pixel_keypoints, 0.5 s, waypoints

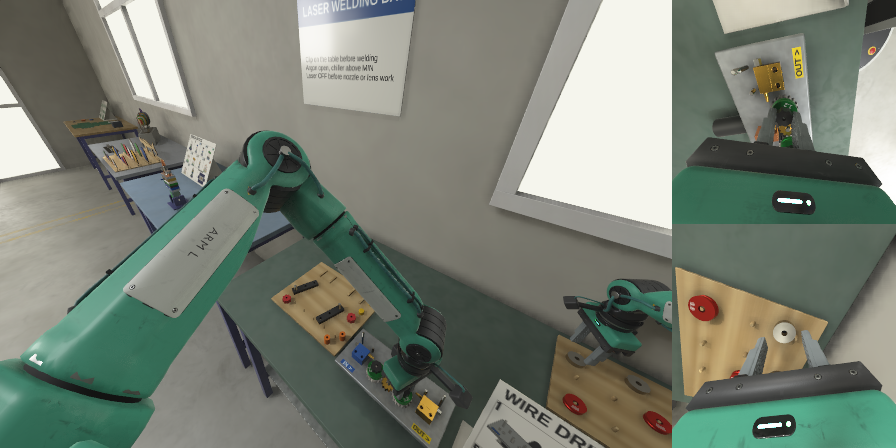R 650 328 634, 0 84 55, 22 -54 82, 51. L 151 364 536, 0 84 55, -89 25 -38, 22. Base. Camera 689, 0 -84 -55

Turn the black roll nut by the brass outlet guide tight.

R774643499 L576700499560738528574751469 B500500500
